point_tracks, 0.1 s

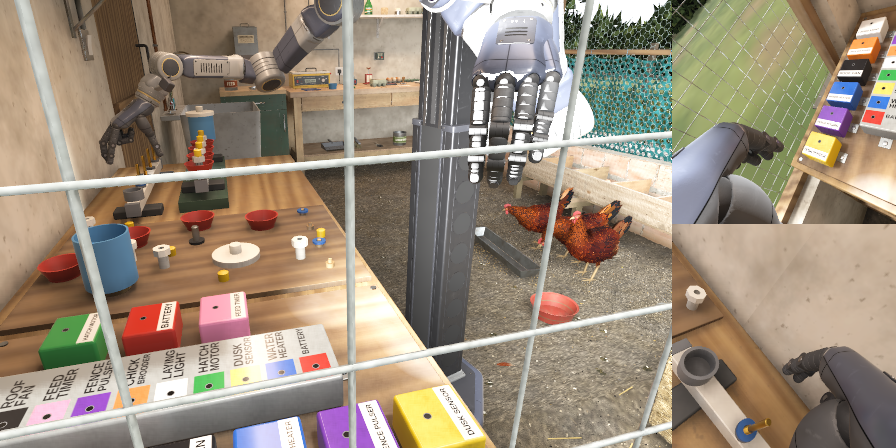R -505 -172 1096, 3 93 37, -83 22 -51, 96, tips 15 -12 123, 24 106 124, 6 106 125, -10 40 66, -21 39 60. L 159 -70 458, 3 93 38, 38 -36 85, 96, tips 15 12 123, 21 -106 124, 4 -106 125, -13 -107 122, -28 -104 102. Base. Camera 1221, -2 -93 -38
0: (123.9, 105.5, 1.051)
1: (157.7, 151.3, 1.125)
2: (108.4, 158.1, 1.067)
3: (0.015, -0.012, 0.123)
4: (0.024, 0.106, 0.124)
5: (0.006, 0.106, 0.125)
6: (-0.010, 0.040, 0.066)
7: (-0.021, 0.039, 0.060)
10: (500.1, 31.4, 0.413)
11: (490.6, 144.9, 0.508)
12: (481.8, 170.2, 0.409)
13: (0.015, 0.012, 0.123)
14: (0.021, -0.106, 0.124)
15: (0.004, -0.106, 0.125)
16: (-0.013, -0.107, 0.122)
17: (-0.028, -0.104, 0.102)
base: (0.000, 0.000, 0.000)

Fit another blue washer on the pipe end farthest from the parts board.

0: (129.3, 94.9, 1.036)
1: (158.8, 142.4, 1.108)
2: (118.1, 148.0, 1.054)
3: (0.015, 0.004, 0.124)
4: (0.024, 0.091, 0.125)
5: (0.006, 0.095, 0.125)
6: (-0.010, 0.040, 0.065)
7: (-0.021, 0.039, 0.059)
10: (500.2, 31.3, 0.413)
11: (490.7, 144.8, 0.508)
12: (481.8, 170.0, 0.409)
